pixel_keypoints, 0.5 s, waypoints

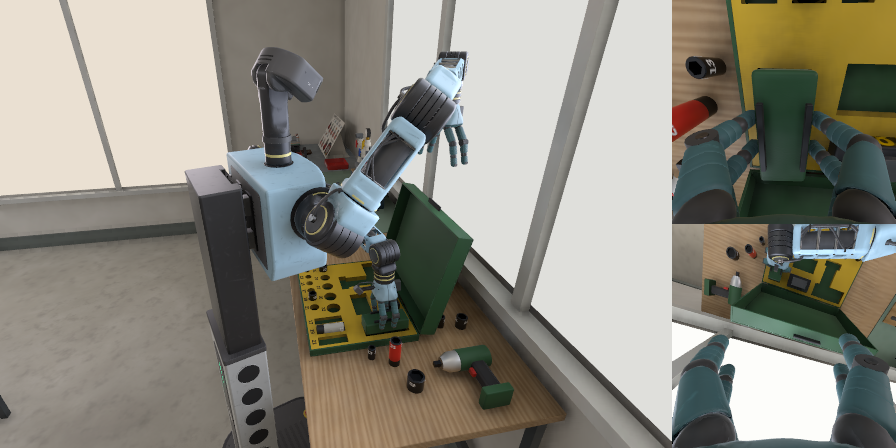R 286 -189 989, 1 89 45, -48 -39 79, 112, tips 19 -66 131, 19 66 131, -19 66 131, -19 -66 131. L 147 284 1109, 5 92 39, -19 -37 91, 51, tips 18 34 131, 19 -34 131, -19 -34 131, -19 33 131. Base. Camera 812, -1 -89 -45

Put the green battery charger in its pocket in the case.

R609327499621404499587387499 L550594496544633495550651509t500475493i500539486m500540485r500462486 B500500500
